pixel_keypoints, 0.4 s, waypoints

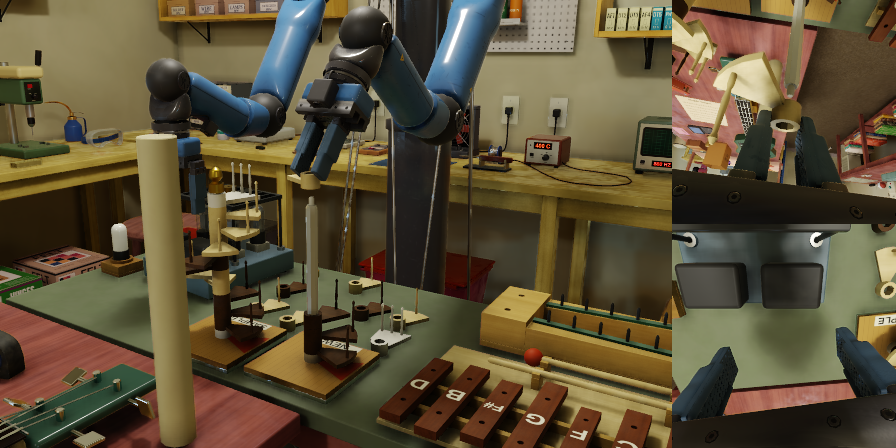R -296 -38 1182, 0 96 26, 87 13 -47, 94. L -35 -77 876, -35 90 -25, 81 15 -57, 25. Camera 461, 0 -96 -26

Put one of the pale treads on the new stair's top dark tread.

R336372500 L504433535486547538465540532
